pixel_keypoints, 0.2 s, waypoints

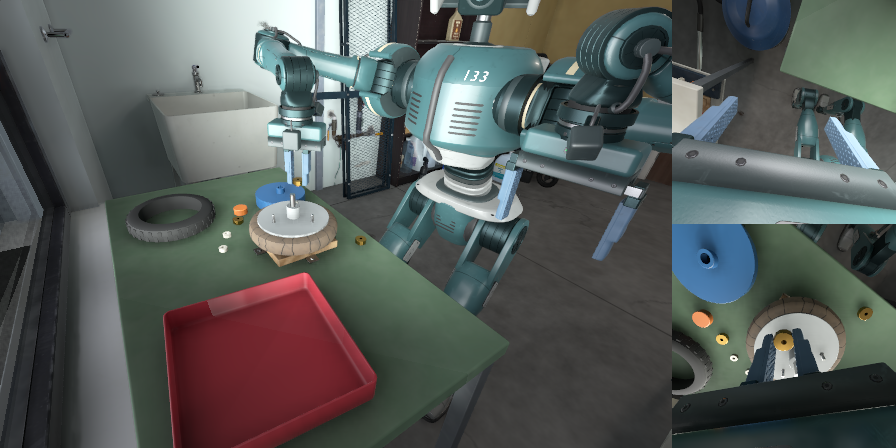R -83 -100 722, -4 86 52, 98 14 -16, 22. L 277 5 429, -1 86 52, -64 -41 65, 110. Base. Camera 412, 3 -86 -52

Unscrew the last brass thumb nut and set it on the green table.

R476365594473435599480443575 L748367499662476499768539501 B500500500
